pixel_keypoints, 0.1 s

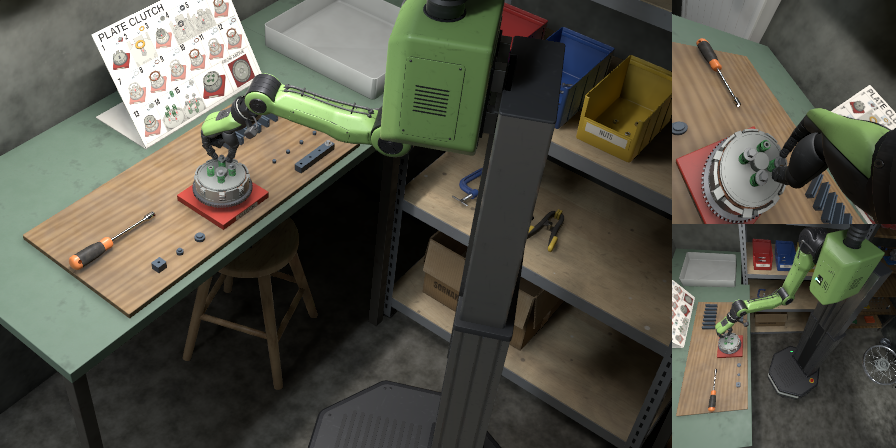R -259 -154 2101, -1 65 76, -97 -20 16, 9, tips 15 29 125, 15 62 126, 7 44 76, -10 41 68. Base. Camera 2317, 4 -73 -69

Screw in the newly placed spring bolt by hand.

R381339500392399500377395500t493500500i507501500r500500499 B500500500
